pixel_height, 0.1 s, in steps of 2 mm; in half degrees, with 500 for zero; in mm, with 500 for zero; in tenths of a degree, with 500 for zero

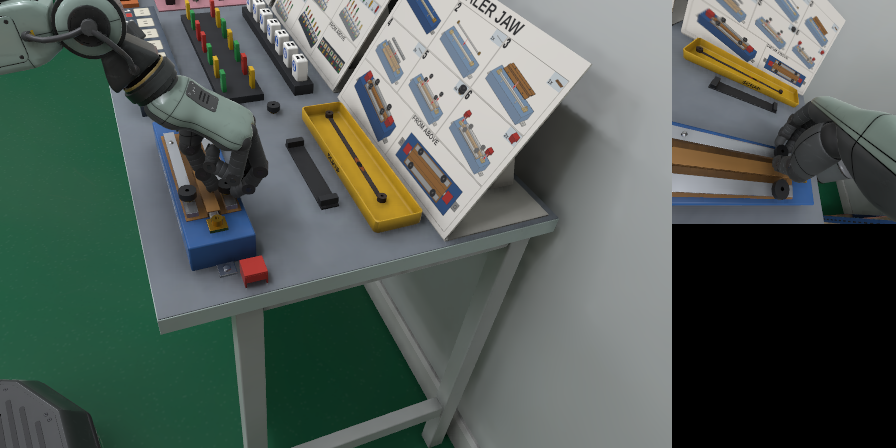R -122 487 602, 0 100 0, 100 0 3, 15, tips 20 40 148, 31 74 149, 8 74 149, -13 52 67. Base. Camera 1361, 5 68 73, 100 -7 0

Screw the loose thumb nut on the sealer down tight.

R224179438500527500486t503521493i498491497m500490495r500500500 B500500500
